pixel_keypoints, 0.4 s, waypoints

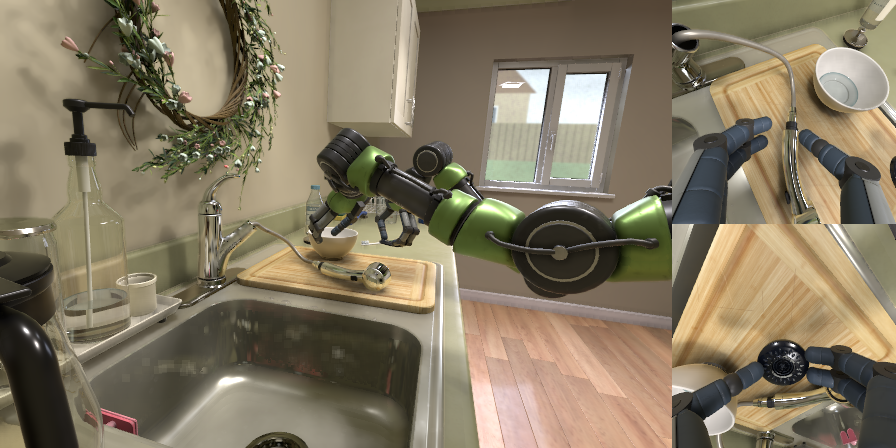R 138 51 877, -23 97 10, 49 20 -85, 39, tips 0 -28 129, 12 28 131, -12 29 130. L -20 19 781, -41 64 65, 78 -13 61, 30, tips 0 25 146, 12 -21 147, -12 -25 147. Camera 468, 4 -98 -18

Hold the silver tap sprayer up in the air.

R564460500548525493558532507t500504499i500497499m500499499 L523465521509519518486527493t500511500i500486500m500491500
